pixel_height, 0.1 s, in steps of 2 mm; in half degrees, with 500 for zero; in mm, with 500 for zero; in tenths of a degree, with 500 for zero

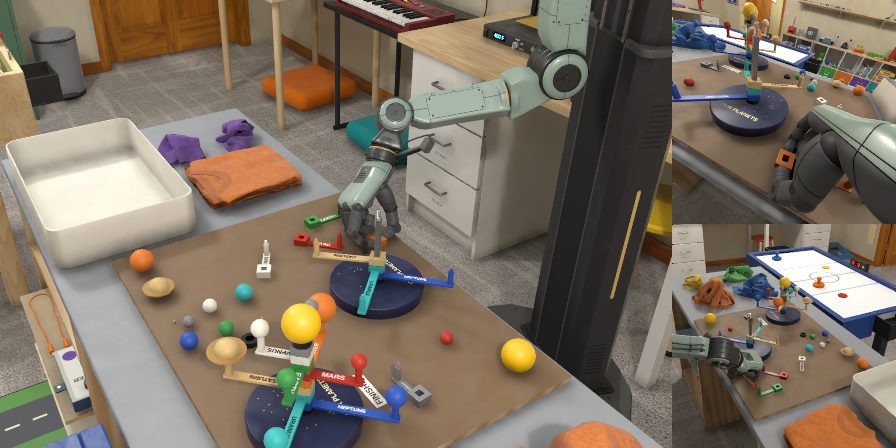R 81 772 1157, 23 93 -30, -80 0 -61, 12, tips 22 33 128, 24 76 130, 8 53 88, -13 48 78. Base. Camera 1543, 0 53 85, 100 0 0

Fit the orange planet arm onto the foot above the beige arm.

R377243387500500500488t501507497i501493497m500500496r500500496
